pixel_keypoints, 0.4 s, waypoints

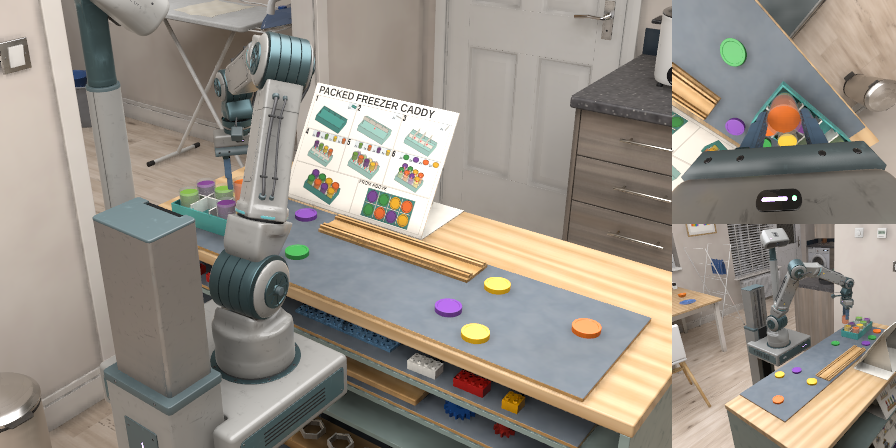R -207 -94 1907, 4 90 43, -98 11 -14, 47. Base. Camera 910, -2 -90 -44

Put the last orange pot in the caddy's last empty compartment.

R363348542380420541357423542 B500500500
